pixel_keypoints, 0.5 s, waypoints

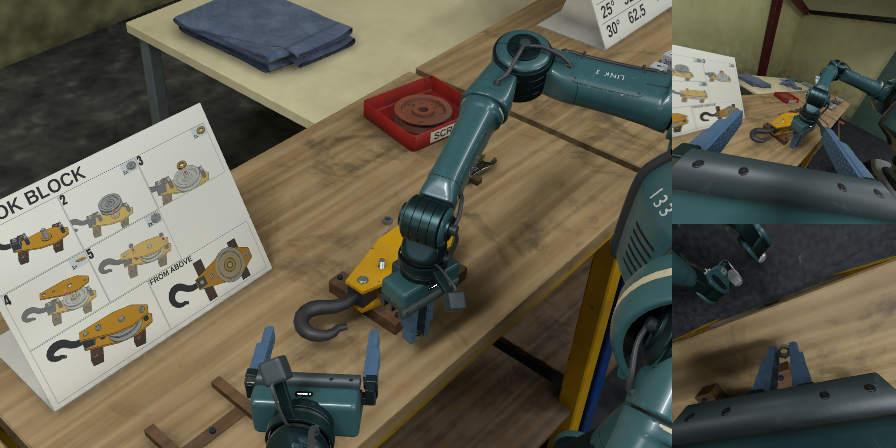R 118 158 1305, -1 77 63, -77 39 -50, 16. L -17 134 1001, 13 -57 81, 99 2 -14, 110. Base. Camera 996, 0 -78 -63

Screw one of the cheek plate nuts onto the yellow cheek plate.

R561474520559560517555573520 L467791500 B500500500
